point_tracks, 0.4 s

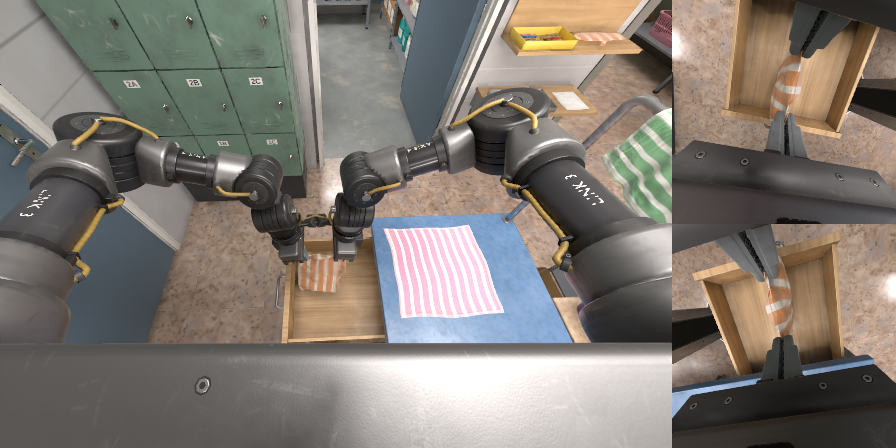R 3 83 696, -16 53 83, -5 -84 53, 3. L -89 86 694, 18 52 84, 5 85 -53, 3. Base. Head 0 58. Camera 1626, 0 -53 -85
0: (344.5, 231.0, 0.597)
1: (336.4, 257.1, 0.690)
2: (336.0, 249.4, 0.702)
10: (288.0, 233.5, 0.593)
11: (302.5, 258.4, 0.688)
12: (302.6, 250.8, 0.700)
base: (0.000, 0.000, 0.000)
head: (-0.001, 1.013)

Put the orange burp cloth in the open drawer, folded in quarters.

0: (343.4, 224.4, 0.645)
1: (336.0, 249.7, 0.738)
2: (335.6, 242.2, 0.751)
10: (290.7, 226.5, 0.642)
11: (303.9, 250.9, 0.736)
12: (304.1, 243.3, 0.749)
head: (0.000, 1.013)
